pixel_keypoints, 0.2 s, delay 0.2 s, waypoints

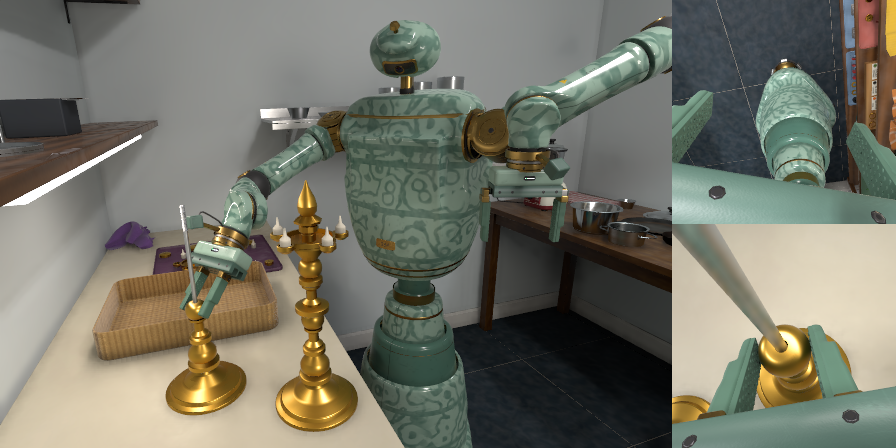R -254 152 752, -35 86 -38, -85 -12 51, 39. L 330 18 747, 3 96 29, -99 0 12, 110. Base. Camera 523, -3 -96 -28

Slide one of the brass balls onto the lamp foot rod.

R390536500375629495348616504 L687415502644513500718514500 B500500500
